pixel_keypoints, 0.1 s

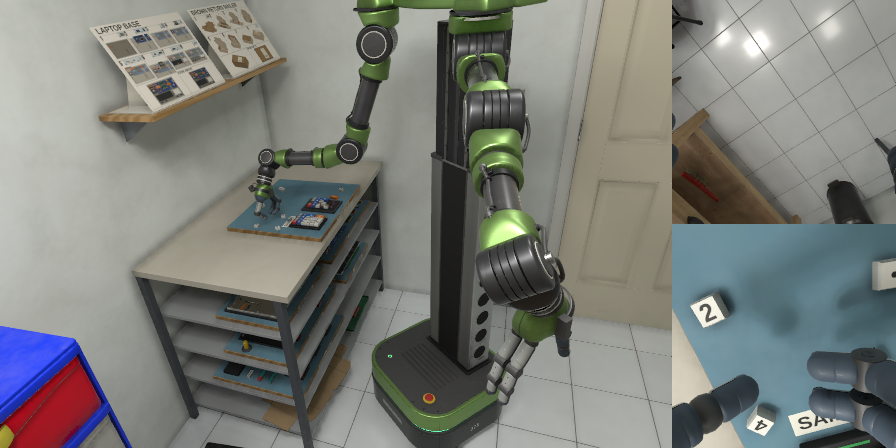R -273 -31 1833, 12 85 51, 53 -49 69, 26, tips 0 -23 130, 12 21 131, -12 21 131. L 308 228 699, 10 86 50, 87 -32 38, 126, tips 0 75 145, 12 -74 147, -12 -74 147. Base. Camera 906, -10 -86 -49

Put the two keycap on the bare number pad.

R414456498417499492423489501t500500501i500500500m500500500 L704628500 B500500500
